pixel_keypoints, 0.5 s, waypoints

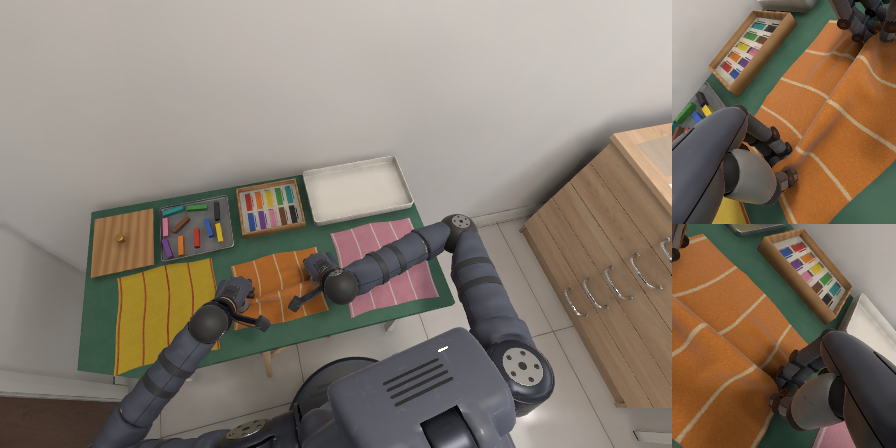R -55 151 949, -3 48 88, -46 -78 41, 1, tips 15 38 124, 21 55 125, 4 54 125, -13 49 122, -28 51 110. L -231 203 913, -3 48 88, -11 87 -48, 0, tips 15 -40 123, 22 -55 126, 4 -56 125, -13 -50 122, -28 -52 109. Base. Camera 924, 3 -47 -88

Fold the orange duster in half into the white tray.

R478551473479580477478574474t500500501i500499500m500499500r500500500l500500500 L398582475408610480409603476t501500500i499503499m500500500r500500500l500500500 B500500500
